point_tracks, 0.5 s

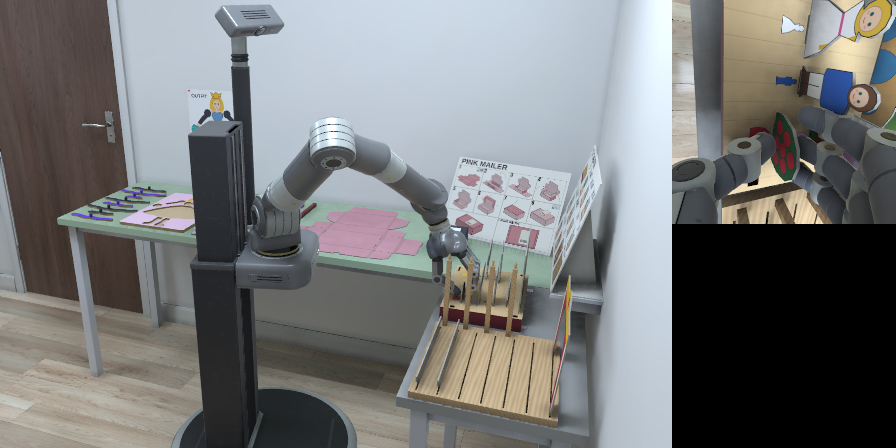R 356 178 1776, 37 90 21, 89 -28 -36, 14, tips 0 -20 176, 30 21 178, 0 18 178, -30 17 178. Base. Camera 858, 0 -94 -35
0: (446.9, 248.1, 1.751)
1: (455.1, 287.5, 1.782)
2: (466.7, 284.6, 1.770)
3: (0.000, -0.020, 0.176)
4: (0.030, 0.021, 0.178)
5: (0.000, 0.018, 0.178)
6: (-0.030, 0.017, 0.178)
base: (0.000, 0.000, 0.000)

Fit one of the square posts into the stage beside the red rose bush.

0: (447.7, 225.9, 1.718)
1: (453.3, 267.2, 1.753)
2: (470.1, 262.9, 1.735)
3: (0.000, -0.027, 0.176)
4: (0.030, 0.026, 0.178)
5: (0.000, 0.025, 0.178)
6: (-0.030, 0.025, 0.178)
